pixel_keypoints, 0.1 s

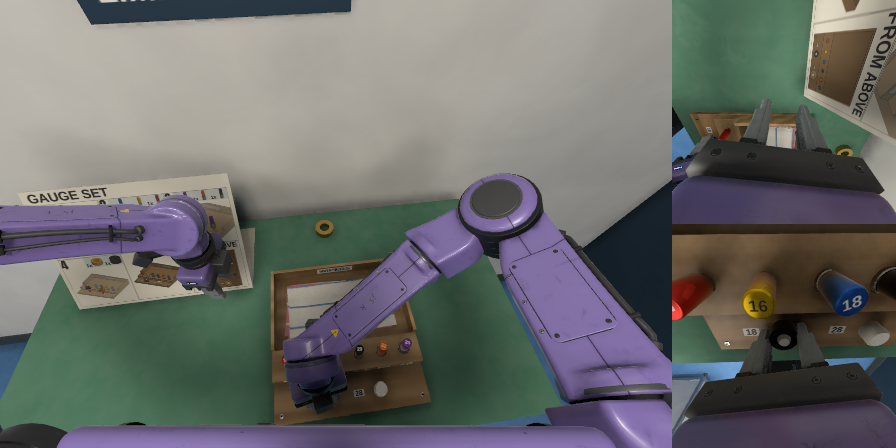R -27 349 589, 5 71 70, 95 -25 18, 37. L -240 124 608, 0 59 81, 4 -81 59, 36. Base. Head 0 54. Camera 711, 0 -59 -81

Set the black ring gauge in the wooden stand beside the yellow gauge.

R480724502481759507490753496 L362544500 B500500500
